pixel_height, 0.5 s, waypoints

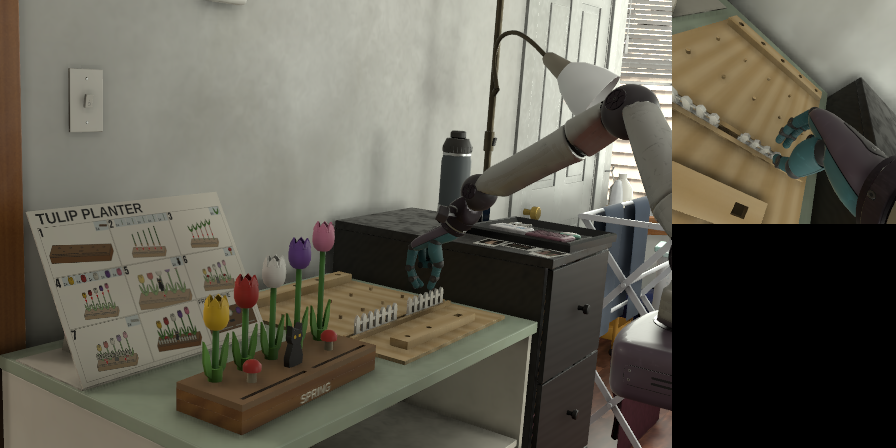R 213 419 1683, 3 100 -2, -79 3 61, 16, tips 15 31 125, 23 63 125, 7 62 125, -10 41 66, -21 39 60. Base. Camera 495, 1 17 98, 100 -5 0

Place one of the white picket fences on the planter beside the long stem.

R423295047500500500499t500500500i501500499m500499499r500500500l500499500 B500500500
